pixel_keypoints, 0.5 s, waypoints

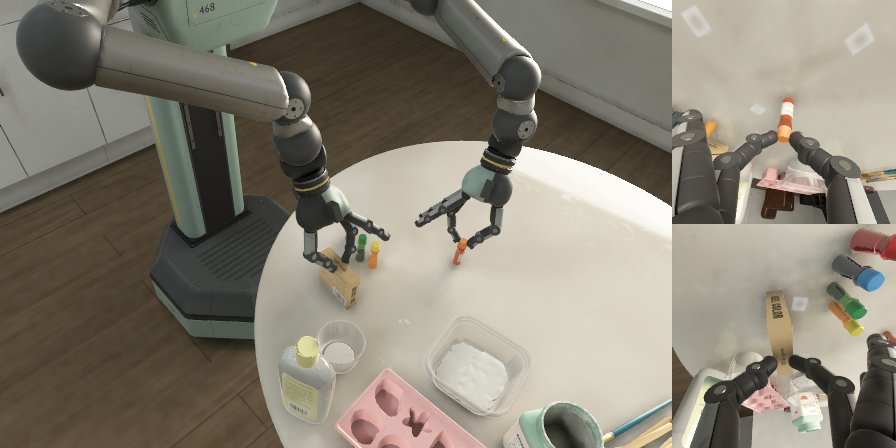R 5 63 890, 28 83 48, 79 -49 37, 12, tips 0 -17 144, 23 93 137, 0 13 146, -23 93 137. L 254 26 973, -27 88 40, 91 37 -21, 11, tips 0 15 145, 23 -92 138, 0 -14 147, -23 -92 138. Camera 793, 5 -68 -73

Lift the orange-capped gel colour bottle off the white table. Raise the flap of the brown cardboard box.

R462485485494558500503547490t500502499i500497502m500495498r500497502 L658404459639496462629490460t500494498i500499500m500509497r500499500
